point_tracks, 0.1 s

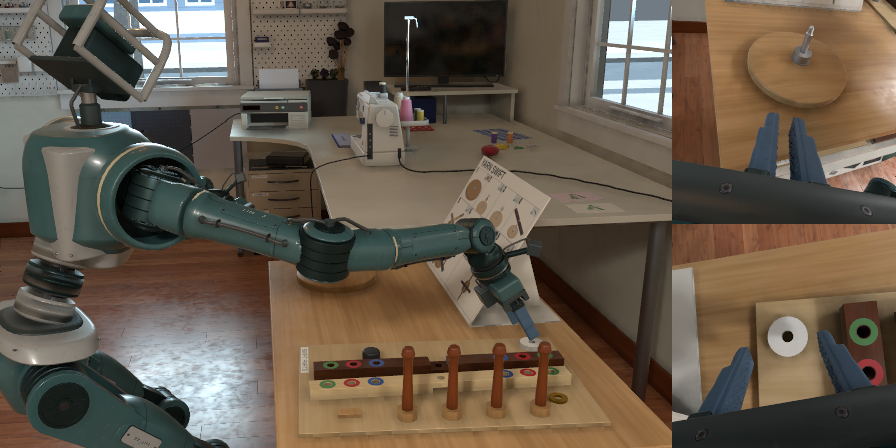R 348 187 1349, 50 80 33, 19 27 -94, 62. L -172 29 1785, 82 56 -11, -30 27 -91, 12. Base. Camera 625, -1 -96 -29
0: (494.0, 273.3, 1.310)
1: (512.5, 314.8, 1.388)
2: (531.8, 332.4, 1.310)
10: (226.2, 207.4, 1.798)
11: (262.8, 236.4, 1.770)
12: (267.9, 232.8, 1.799)
base: (0.000, 0.000, 0.000)

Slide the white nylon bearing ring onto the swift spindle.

0: (498.2, 278.6, 1.312)
1: (516.5, 319.7, 1.390)
2: (535.9, 337.6, 1.313)
